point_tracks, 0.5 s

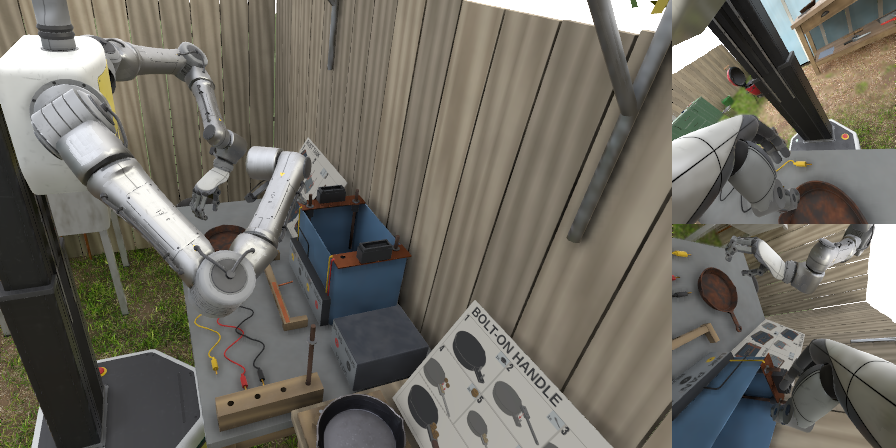R -99 -75 1227, 56 54 63, -35 -53 77, 12, tips 15 31 134, 16 71 136, 7 47 77, -11 43 71. L -426 -44 1460, -9 85 52, 55 -39 74, 45, tips 14 -20 134, 25 -81 135, 6 -82 135, -11 -82 131. Base. Camera 918, 9 -85 -52
0: (271.3, 169.5, 1.151)
1: (300.9, 199.0, 1.214)
2: (297.5, 193.4, 1.239)
3: (0.015, 0.031, 0.134)
4: (0.016, 0.071, 0.136)
5: (0.007, 0.047, 0.077)
6: (-0.011, 0.043, 0.071)
10: (203.8, 176.8, 1.398)
11: (213.5, 206.0, 1.484)
12: (198.4, 213.3, 1.436)
13: (0.014, -0.020, 0.134)
14: (0.025, -0.081, 0.135)
15: (0.006, -0.082, 0.135)
16: (-0.011, -0.082, 0.131)
base: (0.000, 0.000, 0.000)

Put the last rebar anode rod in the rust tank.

0: (266.2, 195.1, 1.040)
1: (299.3, 224.7, 1.108)
2: (294.9, 218.2, 1.131)
3: (0.016, 0.031, 0.134)
4: (0.016, 0.070, 0.136)
5: (0.007, 0.047, 0.080)
10: (203.7, 176.9, 1.398)
11: (213.5, 206.1, 1.484)
12: (198.4, 213.4, 1.436)
